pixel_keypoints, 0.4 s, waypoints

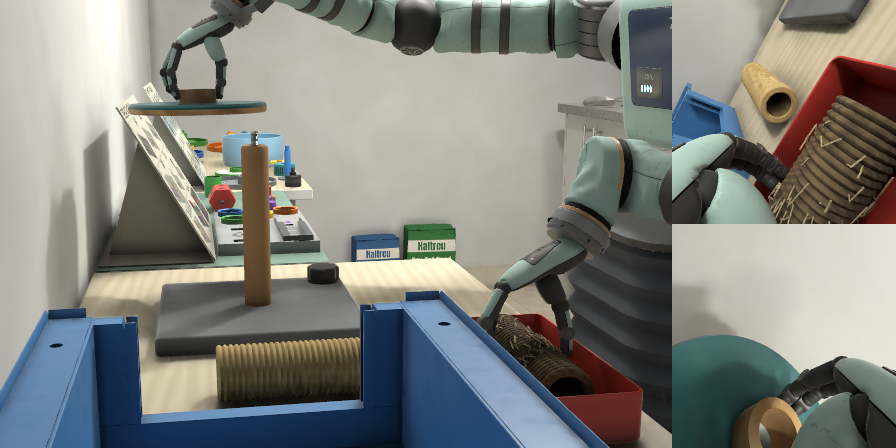R -203 -193 1303, 0 98 19, -99 3 -16, 46, tips 14 9 105, 18 67 105, 4 68 105. L 199 129 920, 4 100 -3, 99 -4 16, 65, tips 13 0 105, 18 -78 105, 3 -78 106. Base. Camera 1152, -1 -98 -19

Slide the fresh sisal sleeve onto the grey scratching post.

R358175500379300499343301501t503532492i499479495m500489498 L664430493711605483623606499t500501500i500500500m500500499 B500500500
